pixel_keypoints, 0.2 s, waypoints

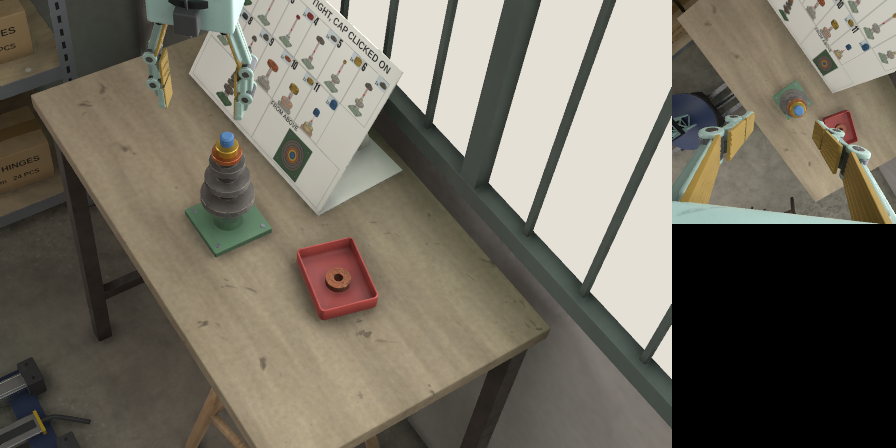R -197 -187 1506, -6 62 78, 99 16 -5, 100. Camera 1379, 7 -62 -78

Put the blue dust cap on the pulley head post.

R348213492311297492391317493
